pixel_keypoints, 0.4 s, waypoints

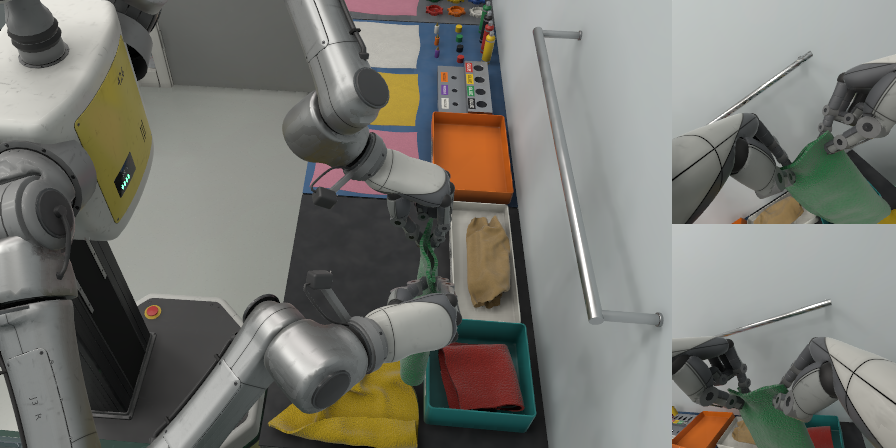R 128 81 826, 25 -28 93, 96 -2 -27, 0, tips 17 41 134, 18 59 136, 7 49 68, -11 47 60. L 132 20 874, 24 68 69, -96 8 25, 0, tips 17 -40 134, 19 -57 135, 7 -48 67, -11 -46 60. Base. Camera 1036, 0 -64 -77

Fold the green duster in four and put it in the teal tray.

Rt501517494i503483493m500500500r500500500 L579426500585520500599519500t501484494i502515494r500500500 B500500500
